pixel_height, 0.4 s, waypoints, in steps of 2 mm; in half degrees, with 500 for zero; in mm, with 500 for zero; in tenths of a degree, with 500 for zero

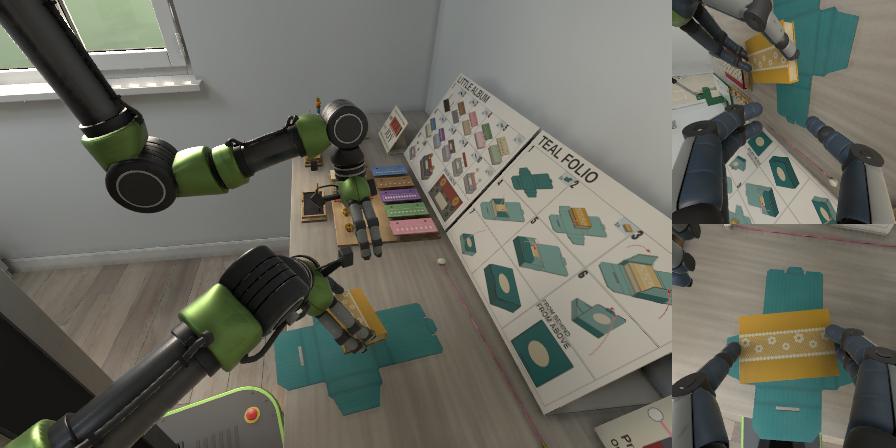R 9 466 330, 54 82 16, 36 -6 -93, 96, tips 0 -56 146, 12 52 147, -12 61 146. L 48 426 438, 20 67 -72, -5 74 67, 47, tips 0 32 145, 12 -31 146, -12 -31 146. Base. Camera 1346, -2 63 77, 100 3 0

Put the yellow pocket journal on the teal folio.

R341321435504517498485t500512501i500497501m500481501 L367252459501504499501t500500500i500500500m500500500
